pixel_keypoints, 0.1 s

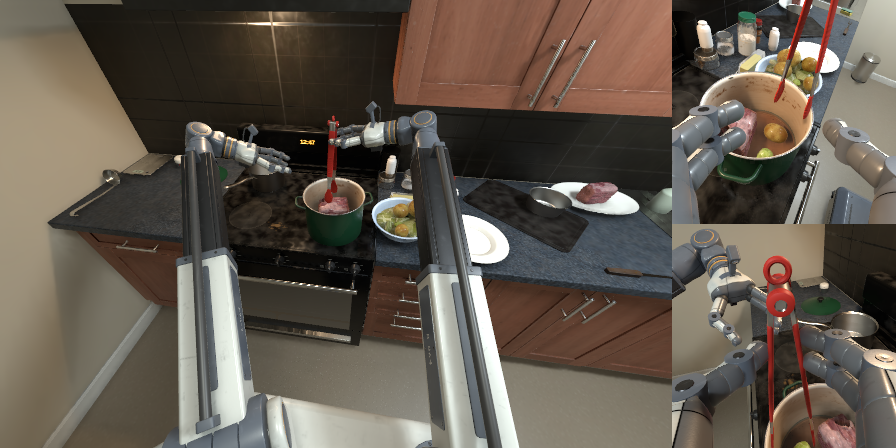R 0 -251 727, -92 -2 39, 32 -61 73, 22, tips 0 -19 146, 12 19 146, -12 22 147. L -162 -188 780, 88 20 43, 26 56 -79, 60, tips 0 39 145, 12 -38 147, -12 -38 147. Camera 740, 0 -73 -69

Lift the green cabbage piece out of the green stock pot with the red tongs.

R544363503503372524506367507t500506499i500495498m500495499 L398389489440418508434403512t500500500i500500500m500499500
